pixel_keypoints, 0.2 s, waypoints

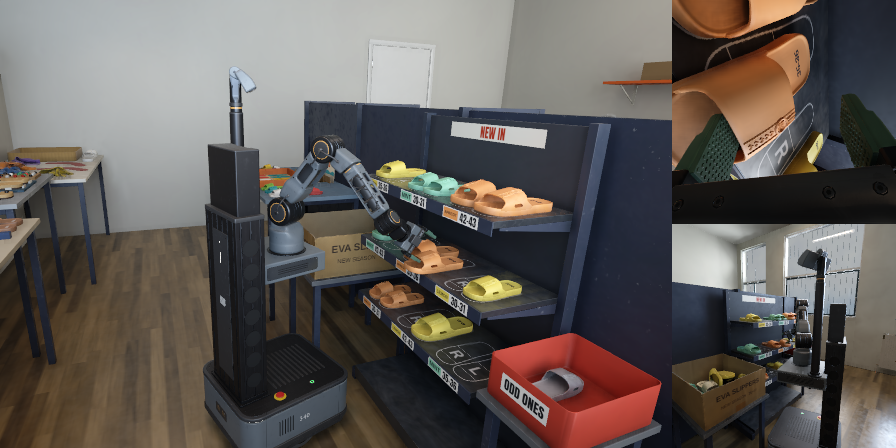R 318 84 1586, 75 48 46, 54 -84 -1, 92. Base. Camera 1375, 3 -96 -27

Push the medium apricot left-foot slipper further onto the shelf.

R570509508585549507600515507 B500500500
